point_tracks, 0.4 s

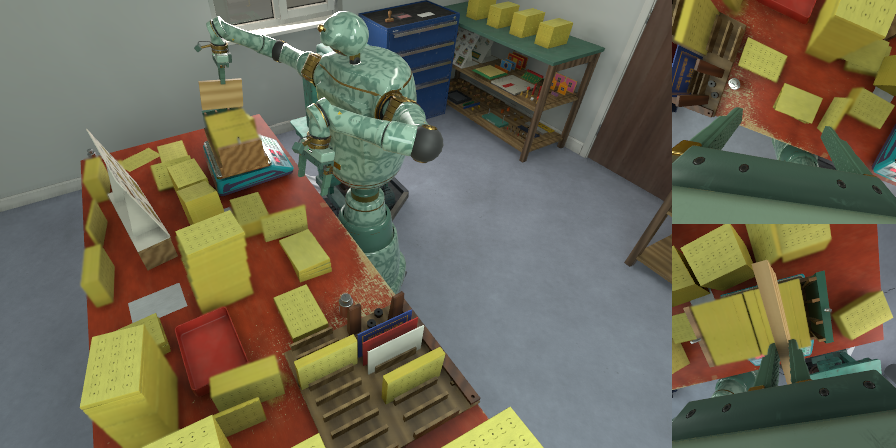R -491 -620 1770, -9 77 64, -40 -61 68, 14. L -70 -127 1233, -16 81 56, -60 -53 60, 110. Base. Camera 1156, -4 -73 -68
0: (218.8, 50.7, 1.693)
1: (222.1, 80.9, 1.758)
2: (220.4, 77.9, 1.781)
10: (316.8, 144.2, 1.166)
11: (299.7, 171.2, 1.272)
12: (324.3, 191.3, 1.194)
base: (0.000, 0.000, 0.000)

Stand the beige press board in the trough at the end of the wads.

0: (217.1, 49.3, 1.716)
1: (220.1, 78.6, 1.786)
2: (219.1, 76.8, 1.799)
10: (316.9, 144.3, 1.166)
11: (299.8, 171.4, 1.272)
12: (324.3, 191.5, 1.194)
